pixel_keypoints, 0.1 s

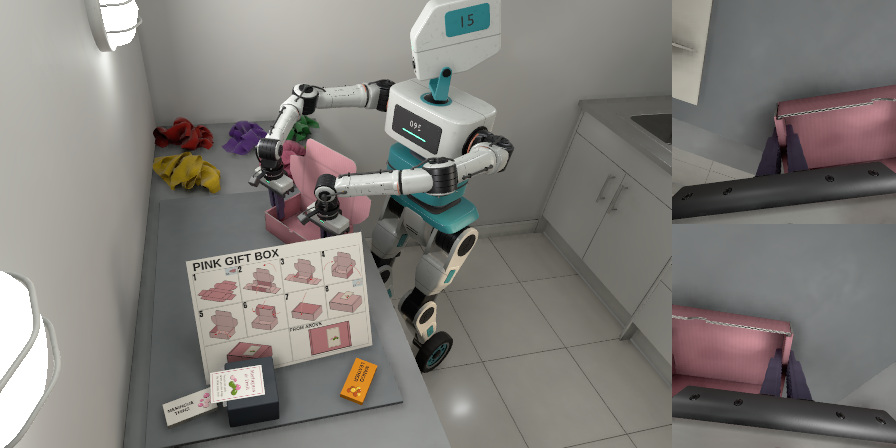R -188 -34 1615, 2 72 70, -73 -46 50, 9. L -22 89 1508, 1 72 69, -73 -46 50, 9. Base. Camera 1932, 6 -78 -63

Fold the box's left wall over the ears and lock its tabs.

R438452510444494511440490508 L490505505490543504494548507 B500500500
